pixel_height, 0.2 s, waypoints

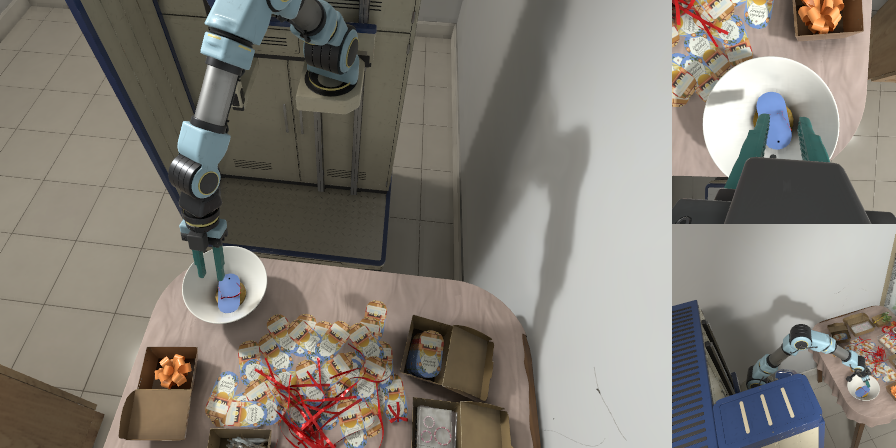R -265 859 415, -5 94 -33, -98 1 17, 30. Camera 1003, 0 85 53, 100 0 0

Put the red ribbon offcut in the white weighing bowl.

R207266172500500500500
